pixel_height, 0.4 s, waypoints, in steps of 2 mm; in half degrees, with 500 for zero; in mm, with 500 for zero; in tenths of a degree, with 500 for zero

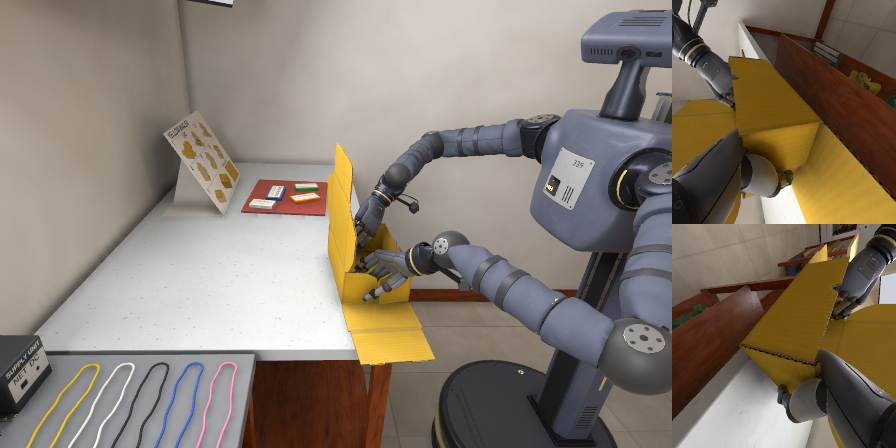R 58 495 939, -67 71 20, -7 21 -97, 9, tips 17 50 116, 21 74 125, 4 75 125, -13 75 121, -27 76 109. L 92 502 699, -68 71 -19, 18 -9 -98, 23, tips 13 -39 124, 20 -102 125, 8 -51 122, -12 -65 121, -28 -75 109. Base. Camera 1326, 2 43 90, 100 -4 0

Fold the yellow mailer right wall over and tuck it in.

R345243407502502501509t498483507i499492499m500495500r500498500l500499500 L366300405500501502485t505482493i497501501m498511494r500500500l500500500 B500500500
